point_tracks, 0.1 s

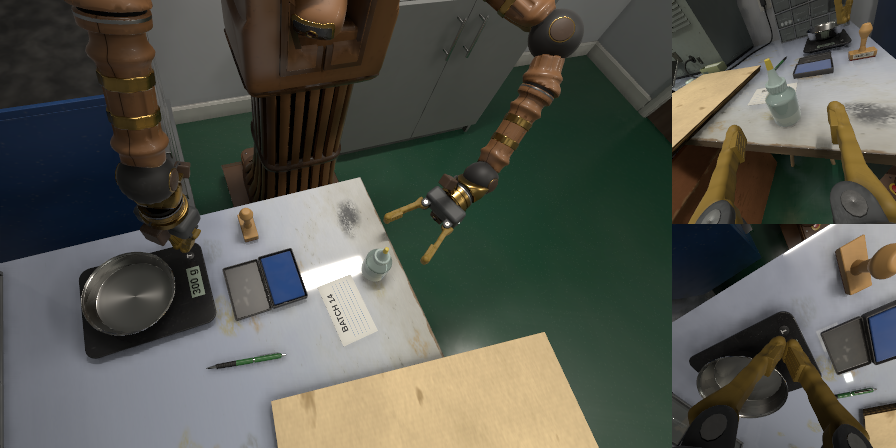R -279 33 679, -14 46 88, 92 38 -5, 0. L 148 28 776, -78 61 -14, -62 -72 31, 100. Camera 733, 14 -46 -88
0: (164.4, 208.9, 0.573)
1: (176.8, 239.0, 0.679)
2: (186.7, 243.2, 0.678)
10: (448.9, 202.2, 0.793)
11: (387.2, 215.9, 0.795)
12: (426.2, 258.4, 0.758)

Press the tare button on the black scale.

0: (165.6, 209.6, 0.577)
1: (177.6, 239.5, 0.683)
2: (187.5, 243.8, 0.682)
10: (445.5, 203.2, 0.799)
11: (385.0, 218.0, 0.794)
12: (425.0, 259.8, 0.762)
